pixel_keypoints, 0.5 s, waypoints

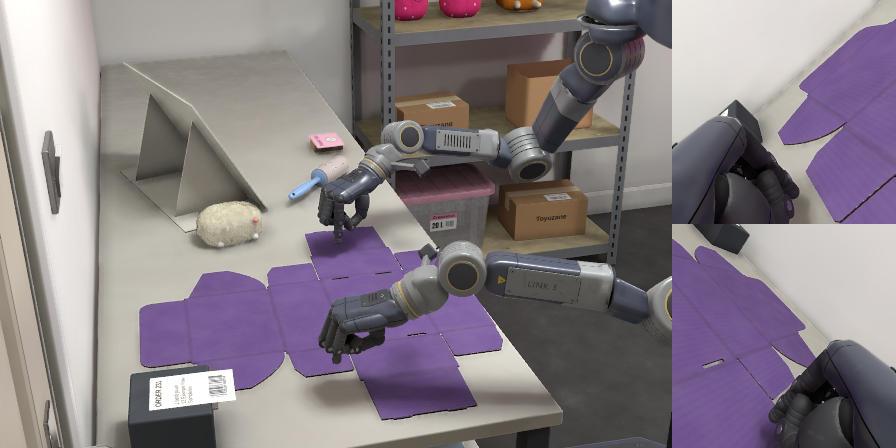R 4 26 1758, -24 95 19, -75 -6 -66, 0, tips 21 44 80, 17 48 125, 6 43 74, -10 40 66, -23 39 59. L 4 200 1381, -32 86 40, 95 30 13, 0, tips 21 -44 80, 18 -48 125, 6 -43 75, -10 -40 66, -22 -39 60. Base. Camera 792, -3 -91 -41

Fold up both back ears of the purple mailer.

R481437486468525492458522495t500500500i500500500m500500500r500500500l500500500 L523594503504699499491695497t500500500i500500500m500501500r500500500l500500500 B500500500
